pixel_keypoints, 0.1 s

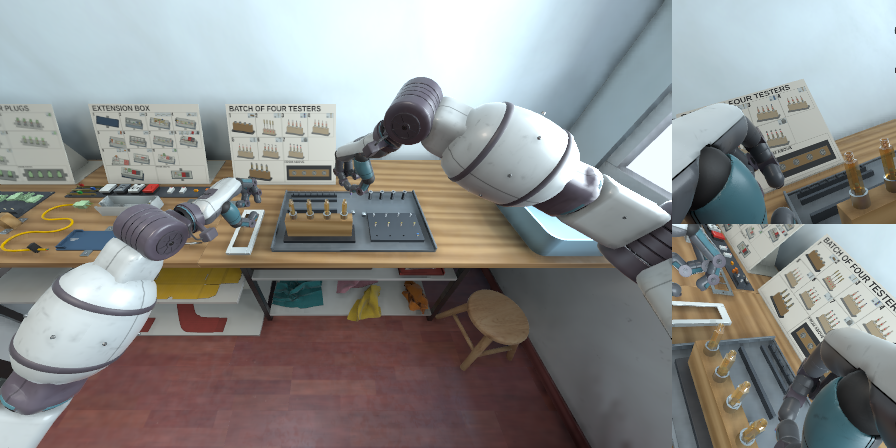R 42 -91 598, 0 70 71, -64 -55 54, 0, tips 24 48 134, 28 67 136, 9 54 84. L -218 -43 624, 39 25 89, -7 97 -24, 10, tips 24 -36 133, 26 -80 135, 9 -54 92. Base. Head 0 45. Camera 545, 0 -71 -71

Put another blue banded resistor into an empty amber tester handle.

R498386508501451507496446507t500503498i501496498m500500501 L385452501420483500422468500t500500500m499500500 B500500500
